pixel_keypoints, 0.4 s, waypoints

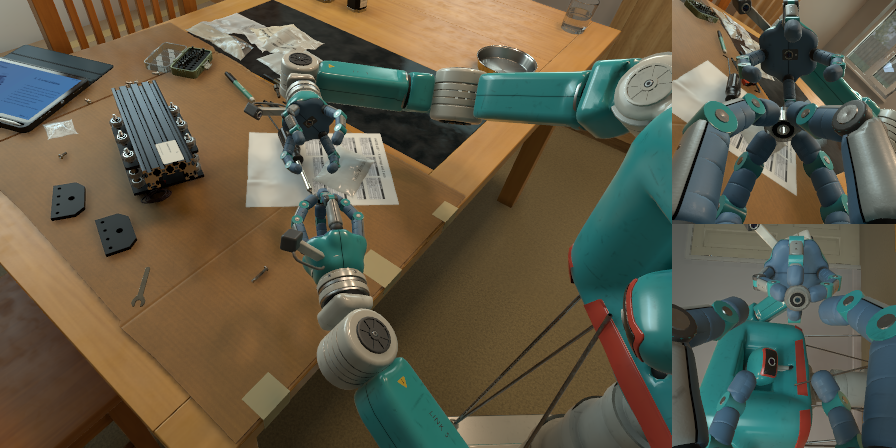R -30 -106 675, 17 74 -65, 60 45 66, 60, tips 0 -37 123, 36 0 123, 0 37 123, -37 0 123. L -19 -29 621, -19 -78 60, 14 -63 -76, 15, tips 0 12 122, 13 0 123, 0 -17 122, -16 0 123. Camera 602, 7 -67 -74

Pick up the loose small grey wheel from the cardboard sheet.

R467309526459349529493396531t500501500i500500500m500501500r500500500 L504667501488529480485540465t500494497i493499496m502509496r511499495
